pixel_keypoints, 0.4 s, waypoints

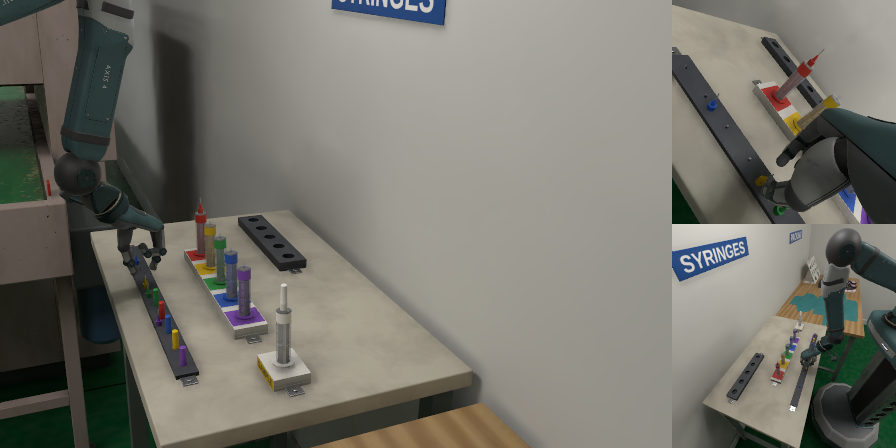R -368 80 1318, -3 94 35, 75 -21 63, 12, tips 15 28 124, 15 66 125, 6 44 74. Base. Camera 597, 3 -94 -34

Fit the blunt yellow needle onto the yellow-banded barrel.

R305491507305580509314575504t500507500i500493500m500500500 B500500500
